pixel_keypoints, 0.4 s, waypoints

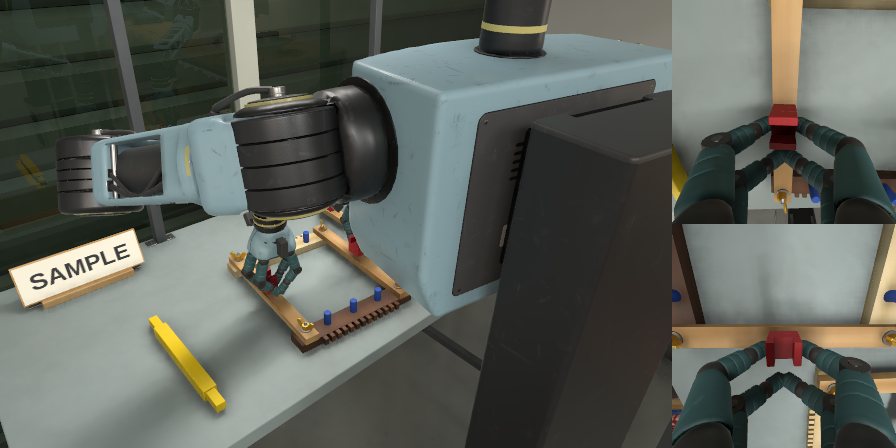R 62 36 1084, -1 86 51, -59 -42 69, 25, tips 18 -21 130, 19 20 130, -19 4 126, -19 -5 126. L -120 119 953, -2 87 50, 81 -28 52, 17, tips 18 16 129, 19 -17 130, -19 -4 126, -19 6 126. Base. Camera 641, 1 -86 -50

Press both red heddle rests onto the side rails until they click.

R530451501532528505523519496t500529485i500456471m500473480r500527479 L434510500442588496432593504t501473486i499542469m500528479r500472479 B500500500
